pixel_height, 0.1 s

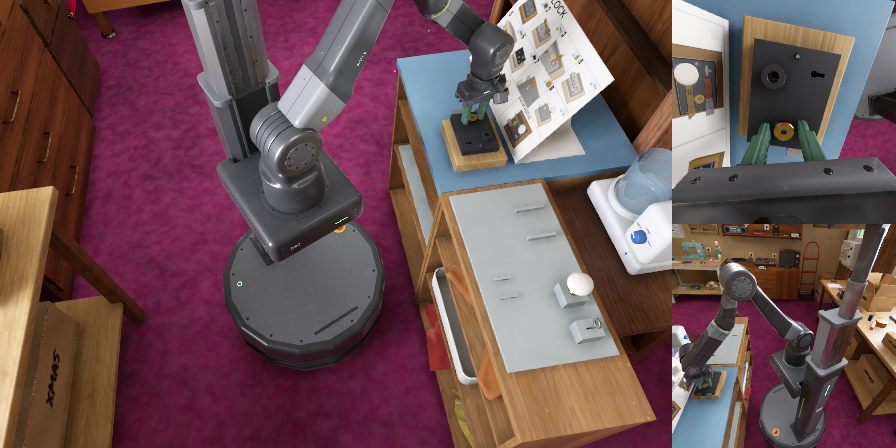R 326 972 927, 0 100 0, -93 0 -37, 35. Base. Camera 1044, -3 85 53, 100 4 0

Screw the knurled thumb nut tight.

R472116072500459500482
